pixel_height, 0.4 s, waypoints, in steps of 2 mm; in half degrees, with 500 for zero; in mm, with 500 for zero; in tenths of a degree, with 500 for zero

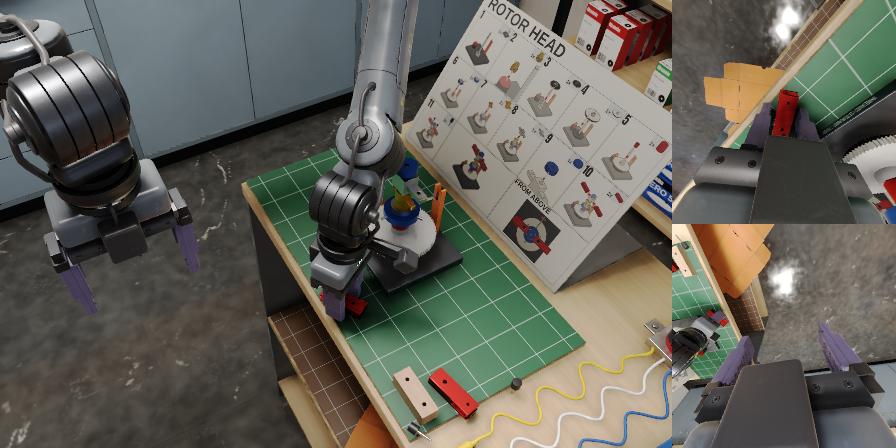R -199 492 364, 0 100 0, -88 0 -48, 94. L 7 756 514, 0 100 0, 51 0 86, 37. Base. Camera 1619, 0 75 66, 100 0 0

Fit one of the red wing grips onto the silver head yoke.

L342299432500500501466 B500500500
